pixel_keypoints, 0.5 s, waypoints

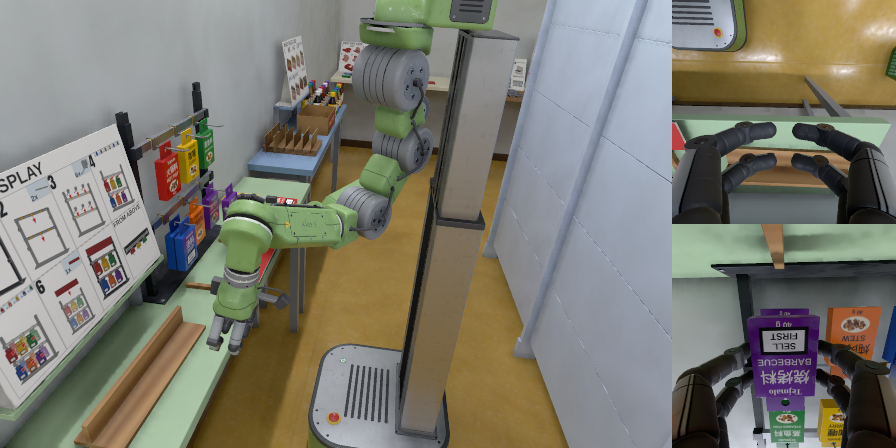R -305 -44 1289, -99 -10 10, -13 46 -88, 65, tips 18 -40 146, 18 41 146, -18 41 146, -18 -40 146. L -197 220 818, -22 85 47, -14 45 -88, 15, tips 18 15 130, 18 -15 131, -18 -15 131, -18 16 131. Base. Camera 698, 6 -88 -47

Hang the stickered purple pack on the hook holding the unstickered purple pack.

R425481504390468498382484508t500514498i500479497m500480497r500521497 L403598501393680504398664497t500500500i500500500m500500500r500500500 B500500500
